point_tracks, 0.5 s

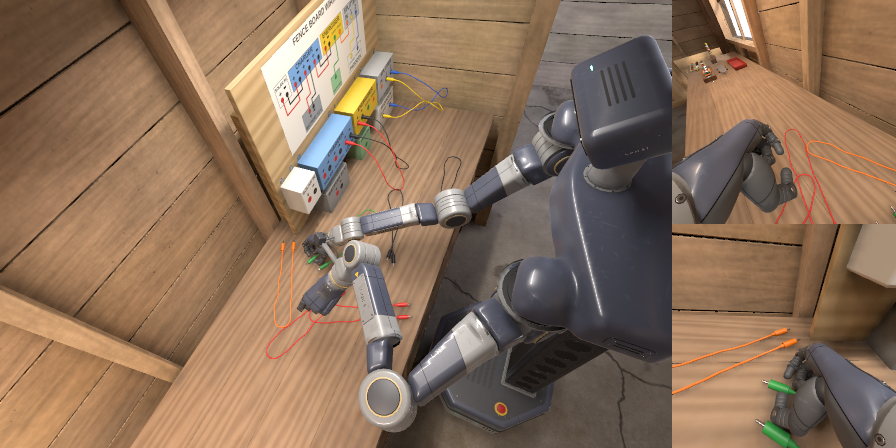R -85 127 1229, -24 81 54, -66 -54 52, 11, tips 17 29 106, 18 65 108, 6 43 74, -10 40 66, -21 39 60. L -64 199 949, -17 29 94, 68 -66 33, 11, tips 17 -29 107, 17 -65 108, 6 -43 74, -10 -41 66, -22 -39 59. Base. Camera 1047, -16 -57 -81
0: (318.3, 231.9, 1.164)
1: (313.9, 261.3, 1.221)
2: (308.5, 256.2, 1.237)
3: (0.017, 0.029, 0.106)
4: (0.018, 0.065, 0.108)
5: (0.006, 0.043, 0.074)
6: (-0.010, 0.040, 0.066)
7: (-0.021, 0.039, 0.060)
10: (317.0, 290.9, 0.836)
11: (315.6, 291.6, 0.954)
12: (307.8, 299.7, 0.944)
13: (0.017, -0.029, 0.107)
14: (0.017, -0.065, 0.108)
15: (0.006, -0.043, 0.074)
16: (-0.010, -0.041, 0.066)
17: (-0.022, -0.039, 0.059)
base: (0.000, 0.000, 0.000)

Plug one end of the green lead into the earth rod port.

0: (318.1, 231.8, 1.167)
1: (313.6, 261.0, 1.224)
2: (308.4, 256.1, 1.239)
4: (0.017, 0.065, 0.108)
10: (317.1, 290.9, 0.836)
11: (315.6, 291.6, 0.954)
12: (308.0, 299.6, 0.944)
14: (0.017, -0.066, 0.108)
15: (0.006, -0.043, 0.073)
17: (-0.021, -0.040, 0.058)
